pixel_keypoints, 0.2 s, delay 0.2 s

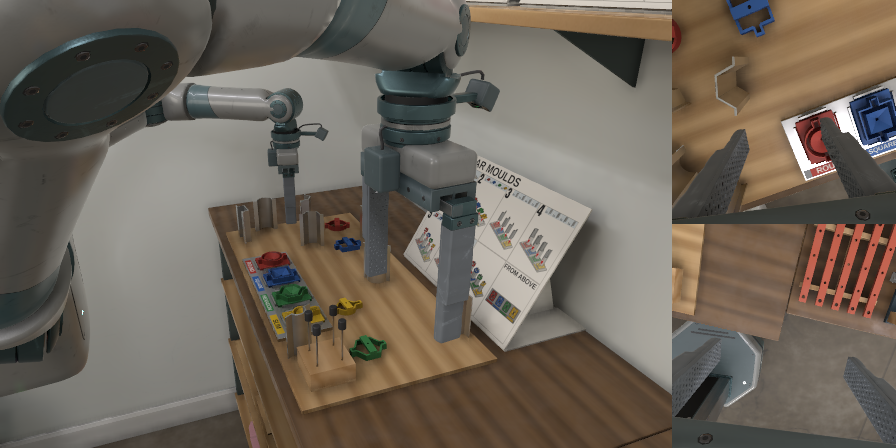R 75 71 566, 2 91 41, 42 36 -83, 128. L -111 -29 1333, 2 92 40, 11 39 -91, 75. Base. Camera 638, -2 -91 -41

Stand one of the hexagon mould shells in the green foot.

R575438500537556500613656500 L459388570459465570463445566 B500500500
